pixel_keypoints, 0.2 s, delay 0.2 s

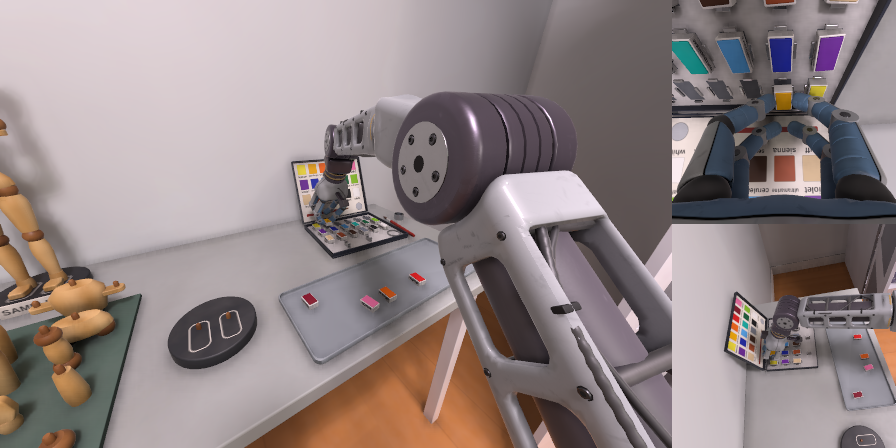R -35 -26 717, -20 67 71, -88 19 -43, 15, tips 18 -16 146, 18 16 147, -18 11 145, -18 -11 145. Base. Head 18 24. Camera 303, 0 -92 -40

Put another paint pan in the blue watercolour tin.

R495446505494488507482492502t500499500i500501500m500501500r500499500 B500500500
